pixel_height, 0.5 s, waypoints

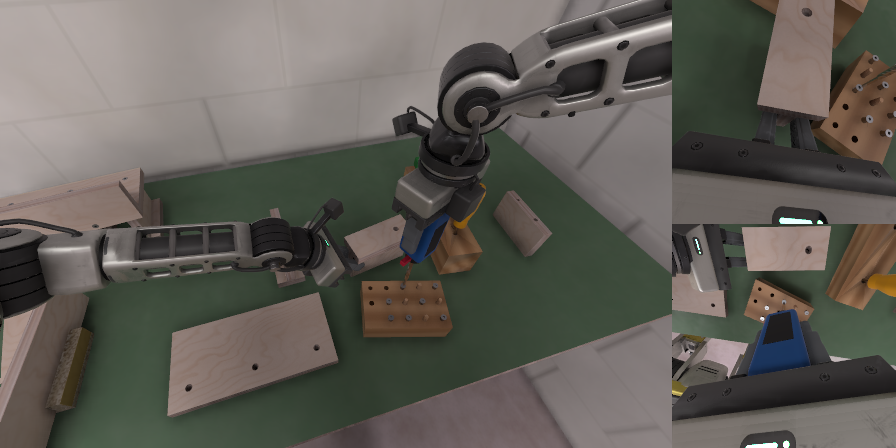R 124 327 254, 0 100 0, 77 0 64, 42. L 37 488 314, 64 71 31, 44 0 -90, 17. Base. Head 0 50. Camera 535, 0 77 64, 100 0 0

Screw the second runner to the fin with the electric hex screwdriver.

R419238197500500500490 L353259047500500500483 B500500500 E501500
